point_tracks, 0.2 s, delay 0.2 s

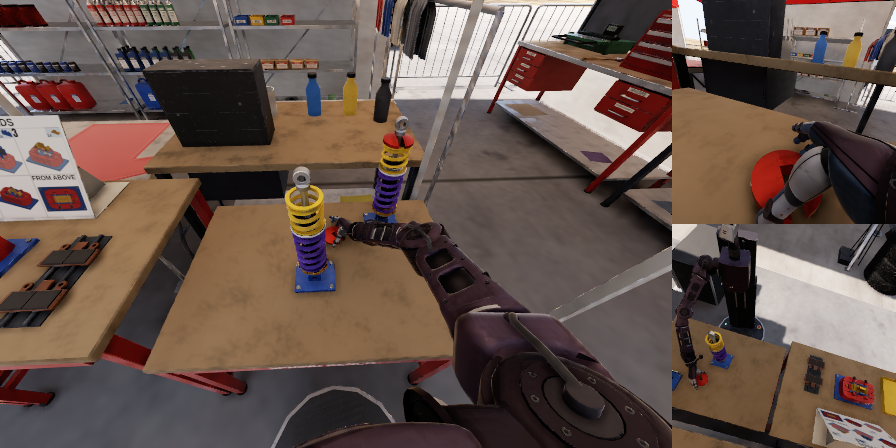R -14 39 850, -58 51 63, -10 -81 57, 81, tips 9 -6 104, 21 112 91, 3 104 102, -13 87 101, -30 76 92. Base. Head -17 48. Camera 1374, 0 -67 -74
0: (351.3, 216.4, 0.774)
1: (332.6, 244.8, 0.821)
2: (330.2, 222.5, 0.879)
3: (0.009, -0.006, 0.104)
4: (0.021, 0.112, 0.091)
5: (0.003, 0.104, 0.102)
6: (-0.013, 0.087, 0.101)
7: (-0.030, 0.076, 0.092)
base: (0.000, 0.000, 0.000)
head: (-0.300, 0.831)

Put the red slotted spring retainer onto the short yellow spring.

0: (353.3, 215.5, 0.754)
1: (333.4, 244.1, 0.801)
2: (331.8, 221.3, 0.859)
3: (-0.002, 0.014, 0.105)
4: (0.020, 0.112, 0.091)
5: (0.003, 0.104, 0.103)
6: (-0.012, 0.077, 0.102)
7: (-0.026, 0.068, 0.094)
